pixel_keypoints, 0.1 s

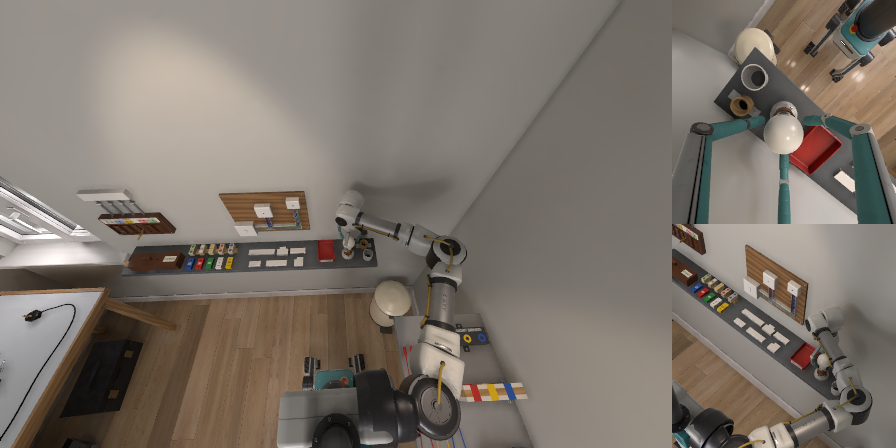R 62 89 1095, 0 59 81, -97 20 -14, 66, tips 0 -39 199, 34 20 199, -34 20 200. Base. Camera 1054, 0 -59 -81

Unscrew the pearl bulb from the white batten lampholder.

R513505500521530485502521516t500500500i500501500m500500500 B500500500
